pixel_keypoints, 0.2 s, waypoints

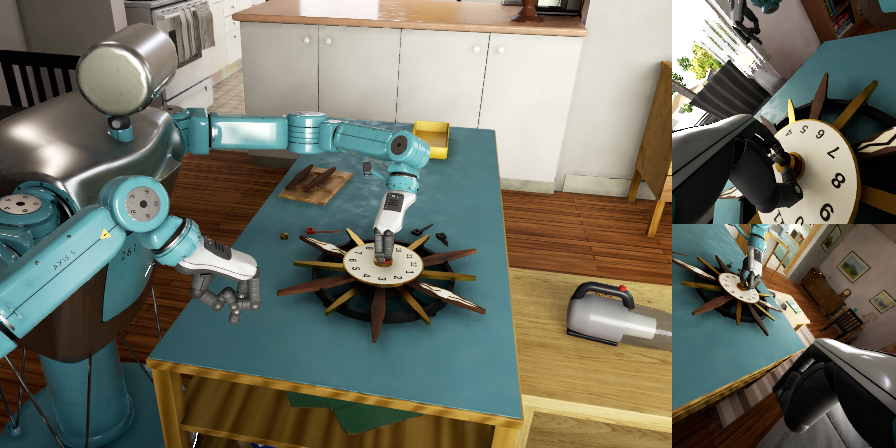R -145 131 805, -1 89 46, 97 -9 21, 0, tips 21 44 80, 17 48 125, 6 43 74. L 98 69 1155, -1 88 47, 29 -45 85, 11, tips 18 -28 106, 18 -64 108, 7 -44 72. Base. Camera 655, 1 -88 -47

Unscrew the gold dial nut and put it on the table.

R390527499390638500404636500t501501501i500500500m499500500 L551469501548545497547552504t500495498i501508497m500500497 B500500500
